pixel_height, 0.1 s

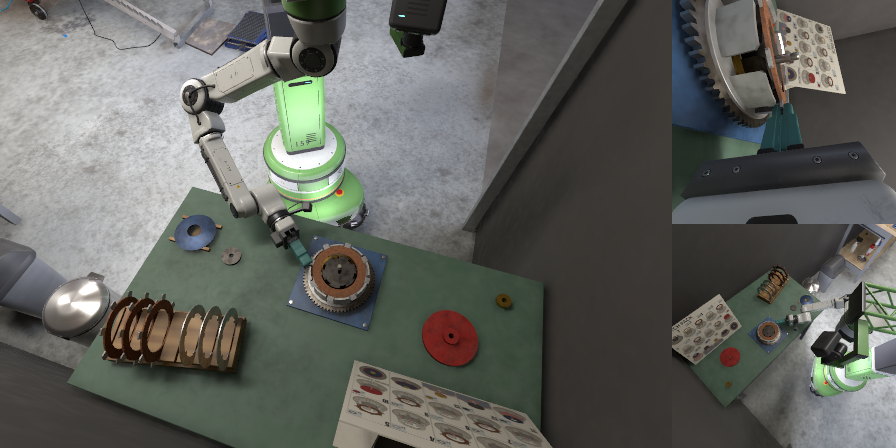R -75 896 414, 55 14 -82, 7 -99 -12, 2. Base. Camera 970, 1 86 51, 100 -1 0

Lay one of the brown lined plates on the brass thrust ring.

R305262063500500500498 B500500500
